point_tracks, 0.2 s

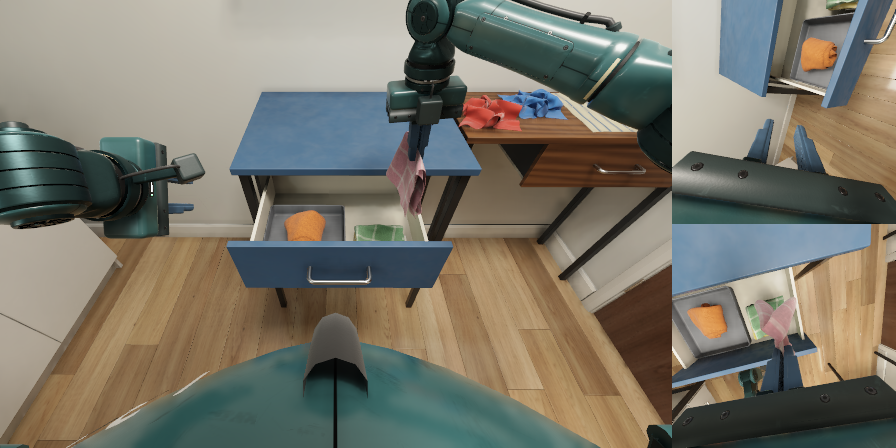R 145 -130 506, 8 67 74, 100 -6 -6, 3. L -232 -46 423, 1 -6 100, 0 100 6, 30. Base. Head 0 48. Camera 591, 0 -67 -74
0: (425.2, 82.8, 0.418)
1: (408.7, 151.9, 0.507)
2: (421.3, 151.0, 0.506)
10: (119.9, 187.1, 0.303)
11: (182.5, 209.1, 0.424)
12: (181.5, 176.2, 0.421)
base: (0.000, 0.000, 0.000)
head: (-0.002, 0.838)

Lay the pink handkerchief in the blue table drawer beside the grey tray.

0: (440.3, 89.5, 0.425)
1: (422.2, 156.5, 0.514)
2: (435.7, 155.3, 0.512)
10: (120.1, 186.9, 0.303)
11: (182.6, 208.9, 0.424)
12: (181.6, 176.0, 0.421)
head: (-0.002, 0.837)
